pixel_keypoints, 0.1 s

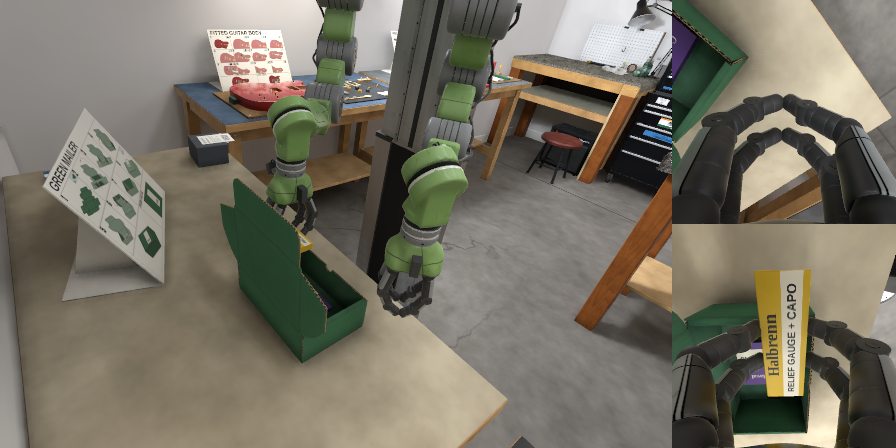R -106 17 839, -10 82 56, 78 -29 56, 34, tips 18 -25 145, 18 25 145, -18 25 145, -18 -25 145. L 117 142 677, -9 83 56, 99 16 -7, 0, tips 19 5 146, 18 -8 146, -18 -8 146, -18 4 146. Base. Camera 611, 9 -83 -56

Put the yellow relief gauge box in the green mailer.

R469454454459532461473523452t500531485i500455476m500455475r500544476 L577538500t500497499i500504499m500504498r500497498 B500500500
